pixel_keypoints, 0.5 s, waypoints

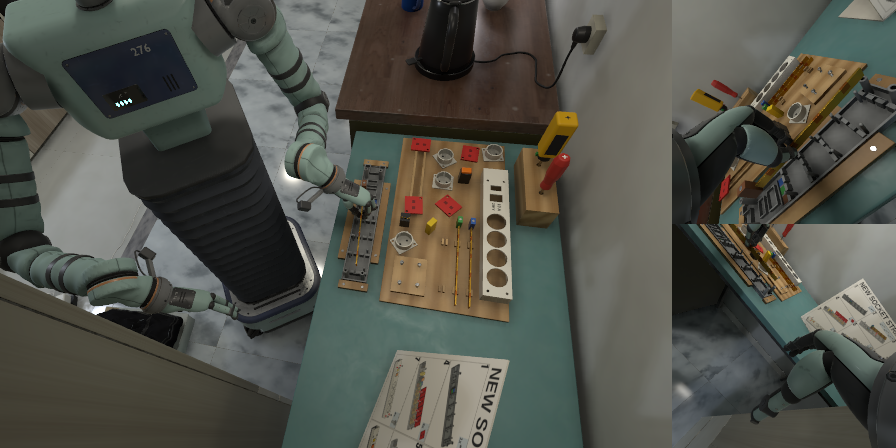R -255 177 750, 10 50 86, 99 4 -13, 81, tips 13 -10 103, 18 89 104, 3 90 105. L 60 -23 871, 17 48 86, -96 -9 25, 0, tips 13 -34 104, 17 -45 105, 3 -44 105. Base. Camera 819, -9 -50 -86

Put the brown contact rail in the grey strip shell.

R350597501353624501399629501 L516444512518486511526487511t502487495i499509497m500505497 B500500500
